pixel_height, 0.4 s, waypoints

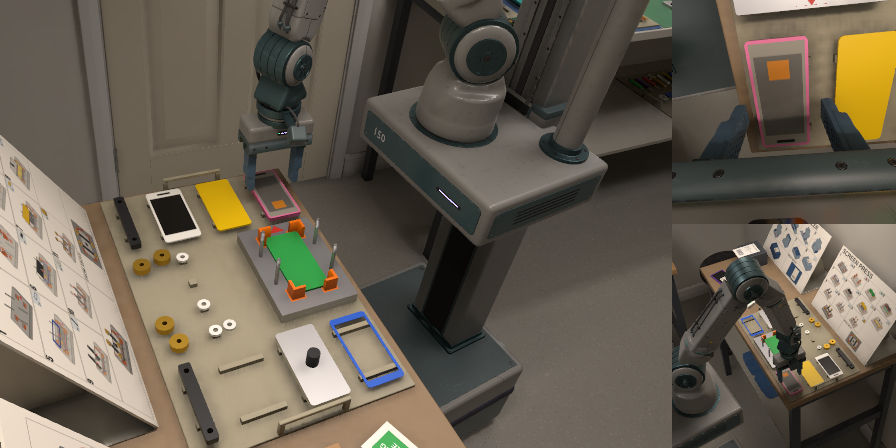R -13 692 883, 0 100 -1, -89 -1 -45, 68. Base. Camera 746, 9 66 75, 99 -14 0

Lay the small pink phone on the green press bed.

R271189026501500499500 B500500500
